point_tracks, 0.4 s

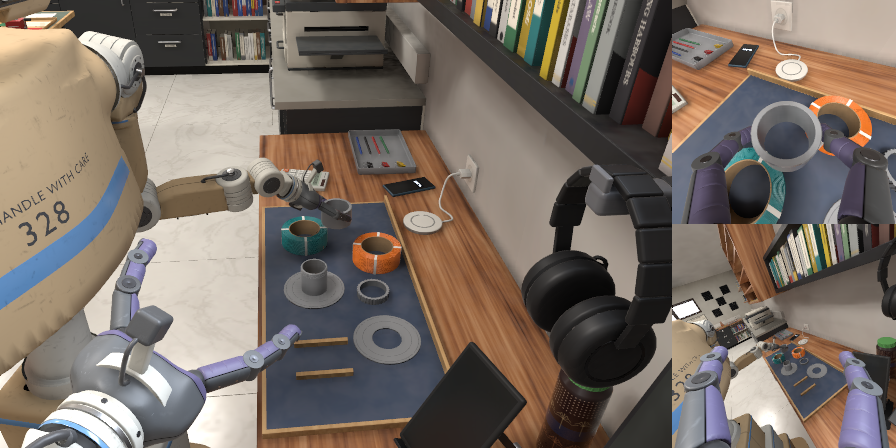R -105 62 490, 30 -46 84, 86 50 -4, 126, tips 0 -74 146, 0 74 147. L -2 -35 1378, 64 28 72, 57 45 -68, 67, tips 0 45 146, 0 -39 146. Base. Camera 850, 1 -84 -54
0: (131.5, 391.8, 0.389)
1: (143.2, 252.1, 0.493)
2: (286.8, 337.0, 0.487)
3: (0.000, -0.074, 0.146)
4: (0.000, 0.074, 0.147)
10: (300.7, 193.2, 1.292)
11: (344.5, 216.4, 1.348)
12: (324.2, 201.0, 1.408)
13: (0.000, 0.045, 0.146)
14: (0.000, -0.039, 0.146)
base: (0.000, 0.000, 0.000)

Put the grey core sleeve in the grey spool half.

0: (131.2, 392.6, 0.389)
1: (143.1, 252.7, 0.492)
2: (286.8, 337.7, 0.487)
10: (283.0, 210.9, 1.226)
11: (329.0, 237.0, 1.275)
12: (316.0, 221.2, 1.329)
13: (0.000, 0.017, 0.141)
14: (0.000, -0.001, 0.134)
